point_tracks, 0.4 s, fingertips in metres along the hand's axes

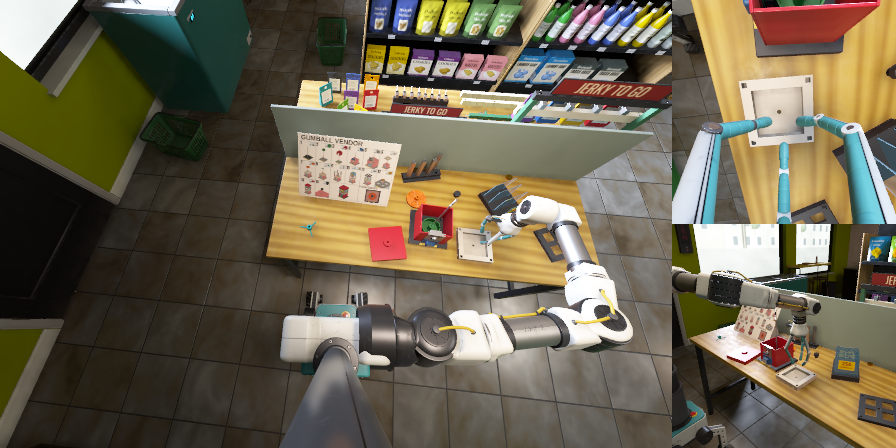R 636 57 1069, 0 35 94, 68 -69 26, 42, tips 0 -28 200, 24 14 200, -24 14 200. Base. Camera 1126, -1 -36 -93
0: (502.6, 226.9, 0.957)
1: (481.2, 241.7, 1.061)
2: (488.8, 231.4, 1.077)
3 thumb: (0.000, -0.028, 0.200)
4 index: (0.024, 0.014, 0.200)
5 middle: (-0.024, 0.014, 0.200)
base: (0.000, 0.000, 0.000)

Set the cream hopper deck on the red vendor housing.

0: (508.8, 219.6, 1.002)
1: (487.0, 234.0, 1.107)
2: (496.1, 225.8, 1.120)
3 thumb: (0.000, -0.027, 0.200)
